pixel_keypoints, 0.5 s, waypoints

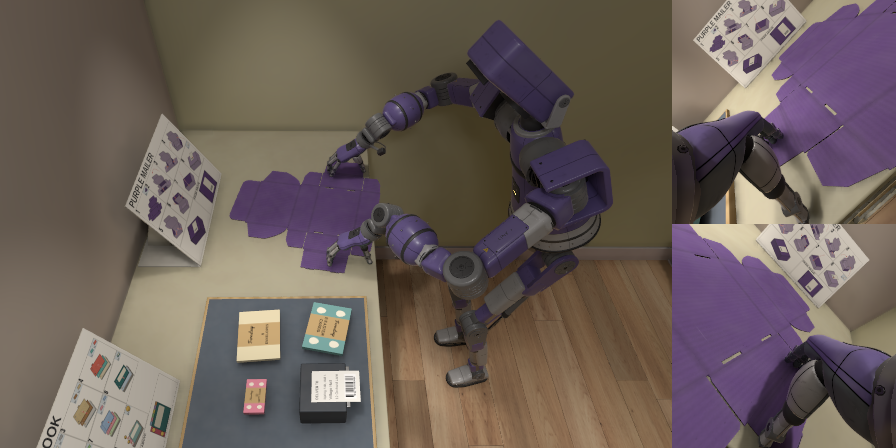R 42 -190 1783, 1 57 82, -99 11 -7, 96, tips 15 -12 123, 21 106 124, 1 109 125, -13 107 122. L 44 108 1509, 2 76 65, 99 8 -12, 96, tips 15 12 123, 21 -106 124, 4 -106 126, -13 -107 122. Base. Camera 2048, 1 -67 -74

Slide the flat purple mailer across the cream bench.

R519399487534429488502437486t500500500i501497501m507494501r500500499 L528521483547566485509563483t500500500m500500500 B500500500
